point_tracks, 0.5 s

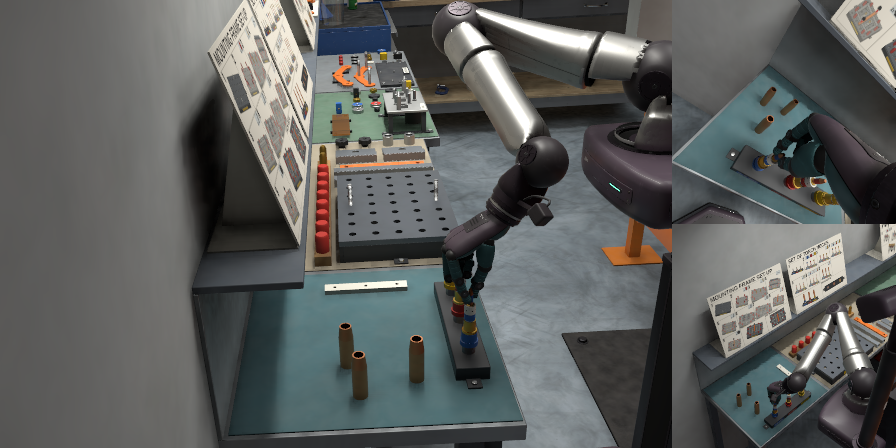R 213 111 1132, 9 90 42, -100 9 3, 0, tips 8 41 125, 24 52 126, 6 45 70, -10 42 61, -22 41 56. Base. Camera 753, -6 -89 -45
0: (467.2, 224.5, 1.081)
1: (474.6, 291.6, 1.131)
2: (462.0, 292.7, 1.132)
3: (0.008, 0.041, 0.125)
4: (0.024, 0.052, 0.126)
5: (0.006, 0.045, 0.070)
6: (-0.010, 0.042, 0.061)
7: (-0.022, 0.041, 0.056)
base: (0.000, 0.000, 0.000)

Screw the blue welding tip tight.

0: (467.3, 224.4, 1.082)
1: (474.6, 291.5, 1.132)
2: (462.1, 292.5, 1.133)
3: (0.018, 0.046, 0.122)
4: (0.019, 0.045, 0.123)
5: (0.006, 0.045, 0.069)
7: (-0.022, 0.041, 0.055)
